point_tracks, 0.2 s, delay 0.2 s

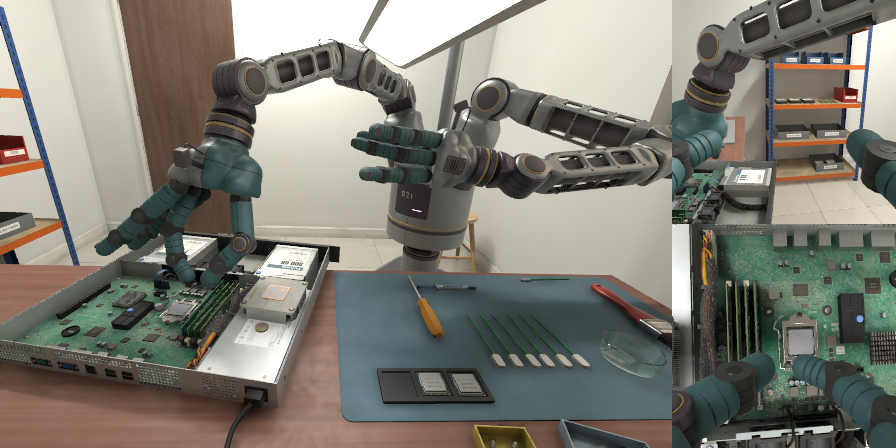R -243 82 534, -19 98 -5, -97 -19 13, 15, tips 0 -23 232, 37 156 214, 0 20 234, -37 164 206. L 67 -184 668, -97 -23 4, 13 -36 92, 117, tips 0 74 232, 37 -164 207, 0 -71 234, -37 -164 206. Camera 358, 4 -93 -36
0: (212.8, 203.2, 0.540)
1: (207.2, 271.1, 0.531)
2: (189.2, 267.1, 0.536)
3: (0.000, -0.023, 0.232)
4: (0.037, 0.156, 0.214)
5: (0.000, 0.020, 0.234)
6: (-0.037, 0.164, 0.206)
10: (418.3, 152.2, 0.663)
11: (366.3, 137.3, 0.731)
12: (364.1, 143.8, 0.605)
13: (0.000, 0.074, 0.232)
14: (0.037, -0.164, 0.207)
15: (0.000, -0.071, 0.234)
16: (-0.037, -0.164, 0.206)

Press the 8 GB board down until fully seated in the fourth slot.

0: (214.5, 208.7, 0.547)
1: (209.3, 275.8, 0.538)
2: (191.6, 272.0, 0.542)
4: (0.037, 0.164, 0.207)
6: (-0.037, 0.164, 0.207)
10: (418.3, 152.1, 0.663)
11: (366.3, 137.2, 0.732)
12: (364.1, 143.7, 0.605)
14: (0.037, -0.163, 0.207)
